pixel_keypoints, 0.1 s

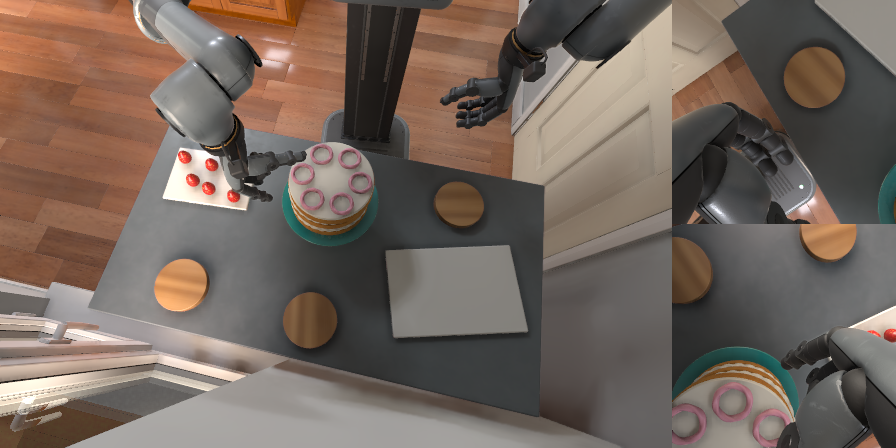R -100 -87 610, 70 -1 71, -63 45 63, 71, tips 16 -13 122, 29 106 124, 6 44 76, -13 40 67. L 233 -222 654, -74 15 66, -67 -30 -68, 51, tips 17 -13 123, 27 -80 124, 6 -81 124, -16 -80 121. Base. Camera 1614, 0 -33 -95

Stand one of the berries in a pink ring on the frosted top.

R379418514451408529428445509t501509502i498486502m500500500r500500500 L687289500609312497627343503t500500500i500499500m500500500r500500500 B500500500
